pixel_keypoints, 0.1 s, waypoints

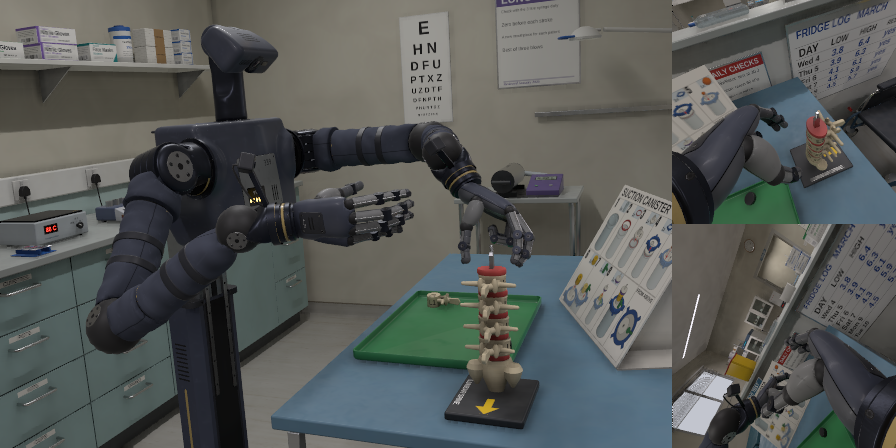R 67 -49 1061, 81 -32 49, 56 19 -80, 96, tips 15 -12 123, 21 106 124, 4 106 125, -13 107 122, -28 104 102. L 259 55 1152, -12 97 -22, -90 -1 44, 70, tips 15 -6 124, 24 -88 125, 6 -92 125, -10 -40 66, -21 -39 60. Camera 492, -7 -98 -17

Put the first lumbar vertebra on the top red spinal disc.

R479488500520443500567460501 L649459523622556510668557518t500495500i500508500m500509500r500500500l501500499
